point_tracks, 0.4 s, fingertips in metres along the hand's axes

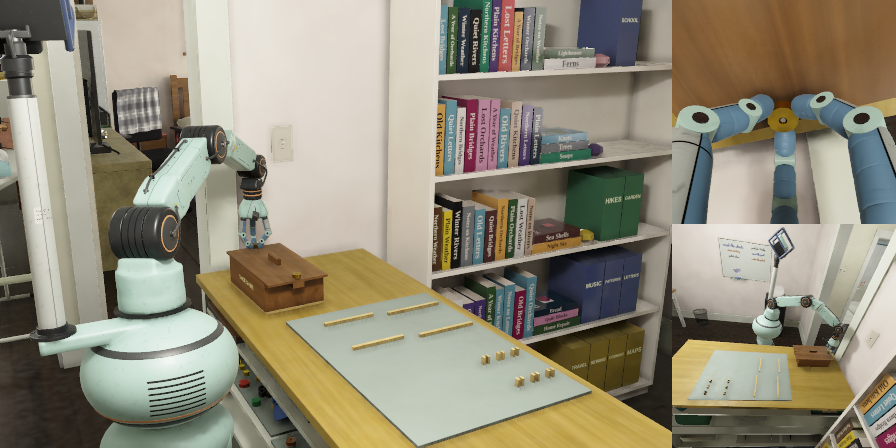R -259 62 2203, 1 96 28, -95 -8 31, 19, tips 0 -18 147, 14 7 146, -16 10 146. Base. Camera 1586, -1 -96 -28
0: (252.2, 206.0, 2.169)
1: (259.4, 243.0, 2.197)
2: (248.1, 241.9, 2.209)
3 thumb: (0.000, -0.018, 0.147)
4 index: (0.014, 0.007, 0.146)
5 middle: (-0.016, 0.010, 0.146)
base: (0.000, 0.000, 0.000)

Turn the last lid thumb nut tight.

0: (252.3, 206.0, 2.170)
1: (259.8, 242.9, 2.198)
2: (248.0, 241.9, 2.209)
3 thumb: (0.000, -0.020, 0.147)
4 index: (0.016, 0.007, 0.146)
5 middle: (-0.018, 0.011, 0.146)
